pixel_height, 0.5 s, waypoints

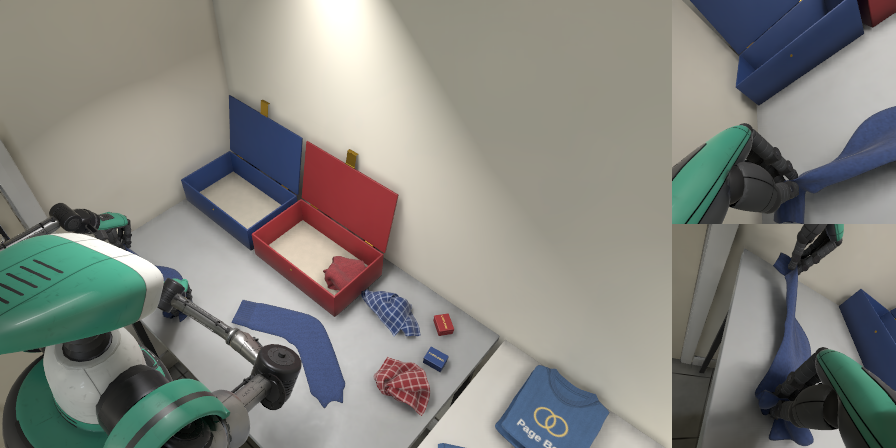R -453 1189 808, 1 100 0, -36 0 93, 0, tips 15 39 126, 23 52 126, 4 52 126, -13 47 122, -28 49 109. L -625 1132 997, -1 100 0, -55 0 -83, 0, tips 16 -37 125, 22 -51 126, 4 -49 127, -12 -47 122, -28 -48 109. Base. Camera 1205, -1 73 69, 100 1 0

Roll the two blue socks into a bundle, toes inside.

R172303036500500500501t503531488i496482493m501491496r500500500l500501500 L124243073t501478492i498512495m501506497r500500500l500500500 B500500500
